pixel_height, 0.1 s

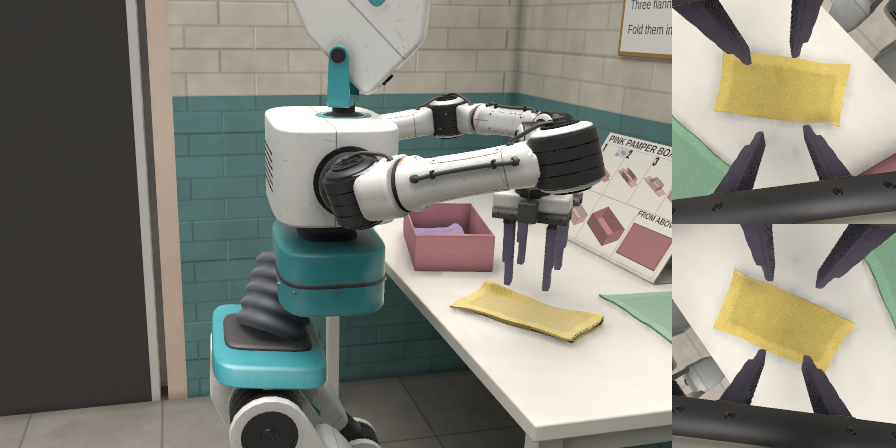R 351 444 1221, 4 100 6, 90 -1 -44, 56. L 405 444 1334, -3 100 -6, -90 0 43, 59. Base. Camera 536, 0 27 96, 100 -1 0

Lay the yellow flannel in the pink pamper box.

R522279090501515500503 L542262090499516501499 B500500500
